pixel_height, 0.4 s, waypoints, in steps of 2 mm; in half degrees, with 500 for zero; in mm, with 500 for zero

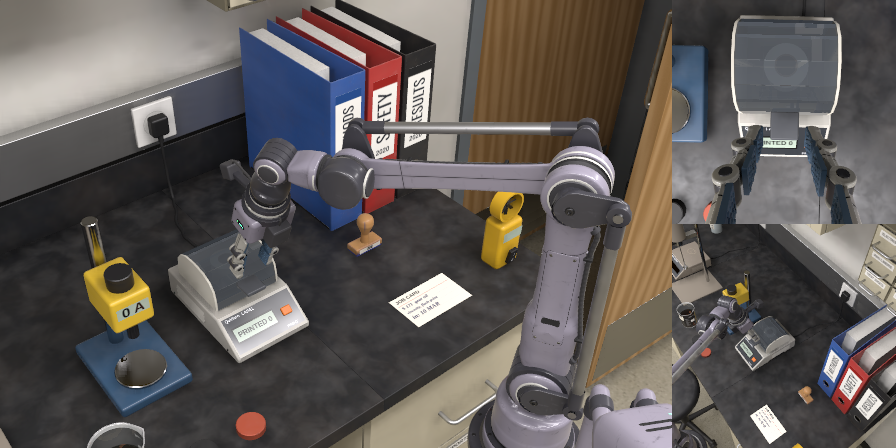R -129 815 965, -21 94 27, 78 0 62, 40. Camera 1881, 0 61 79, 100 0 0

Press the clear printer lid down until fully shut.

R257245553500500500566
